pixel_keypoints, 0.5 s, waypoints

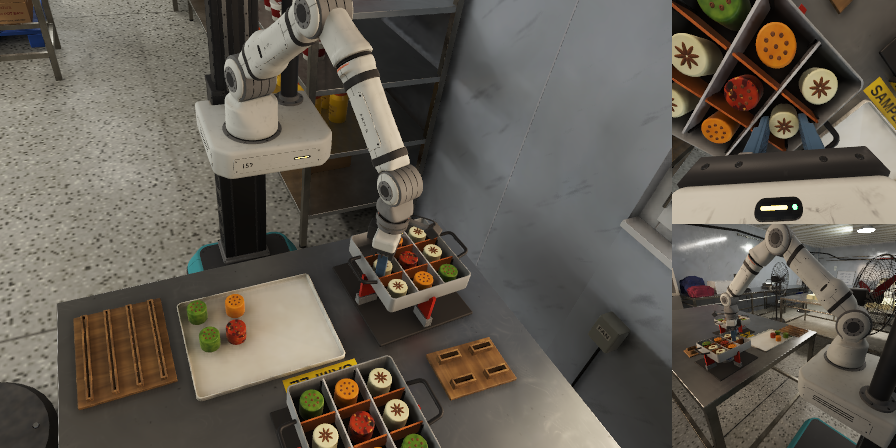R 106 91 1137, -8 74 67, -35 60 -72, 39. Base. Camera 933, 8 -74 -67

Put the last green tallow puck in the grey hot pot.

R554500500551544505541576495 B500500500
